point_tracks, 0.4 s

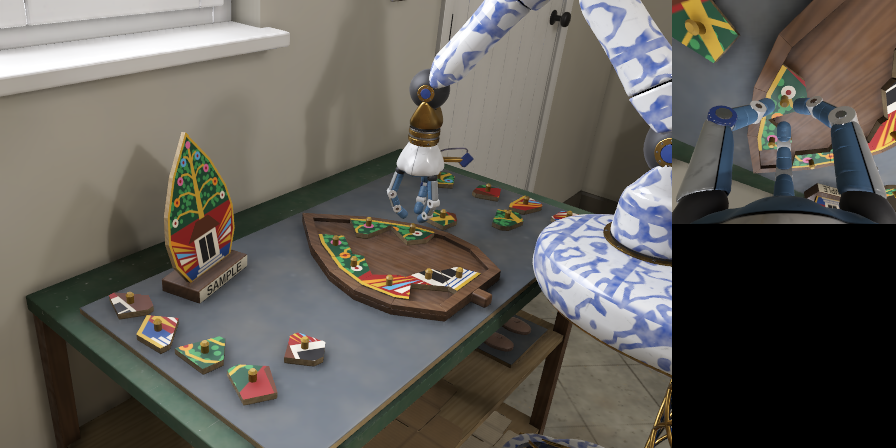R 159 -25 1330, -6 89 45, -45 38 -81, 26, tips 0 -21 147, 18 10 147, -18 11 146. Base. Camera 653, 6 -89 -45
0: (420.6, 154.9, 1.276)
1: (417.8, 206.7, 1.349)
2: (409.6, 215.0, 1.311)
3: (0.000, -0.021, 0.147)
4: (0.018, 0.010, 0.147)
5: (-0.018, 0.011, 0.146)
base: (0.000, 0.000, 0.000)

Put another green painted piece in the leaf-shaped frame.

0: (438.4, 142.0, 1.320)
1: (434.1, 193.7, 1.388)
2: (428.3, 199.6, 1.359)
3: (0.000, -0.018, 0.145)
4: (0.014, 0.008, 0.145)
5: (-0.015, 0.009, 0.144)
